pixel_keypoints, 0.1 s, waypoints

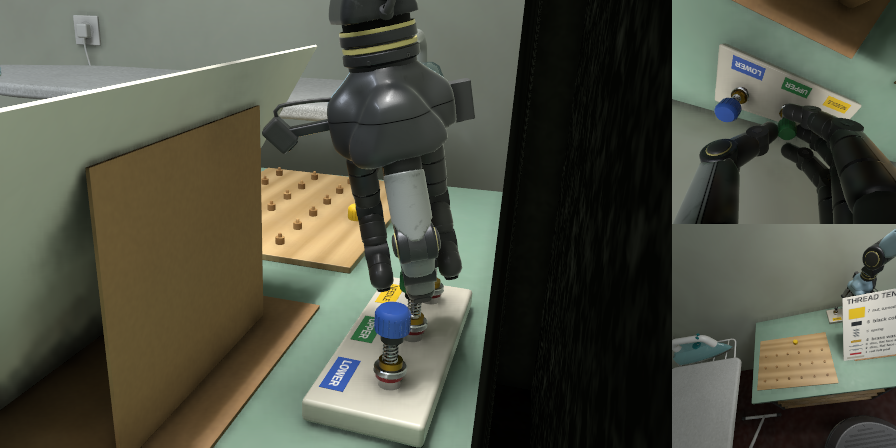R 69 37 563, 19 92 33, -1 -34 94, 21, tips 0 -19 175, 30 7 174, 0 25 179, -30 7 174. Camera 1077, 2 -94 -34

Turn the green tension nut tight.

R555358514576568516579551491t500518492i500500500m500480493r500500500
